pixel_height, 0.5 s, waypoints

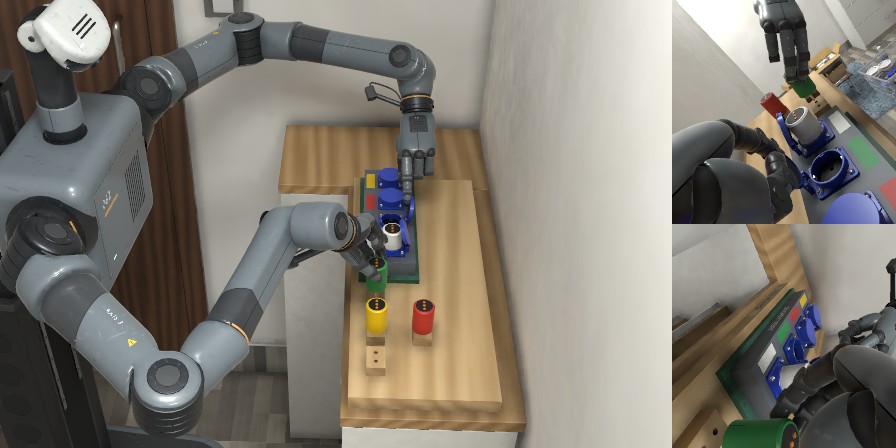R 75 1047 1164, 53 85 -2, 3 0 100, 29, tips 17 24 123, 26 70 125, 6 68 125, -13 42 57. L 153 1055 1412, 3 98 -19, -3 19 98, 0, tips 35 -77 95, 30 -110 121, 6 -40 64, -13 -38 59. Base. Camera 1175, 0 63 77, 100 -1 0

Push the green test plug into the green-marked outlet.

R375246171500500500485t504530490i499483496m500485495r500500500 L413183119499503504500t501500500i500499500m500500501r500500501 B500500500
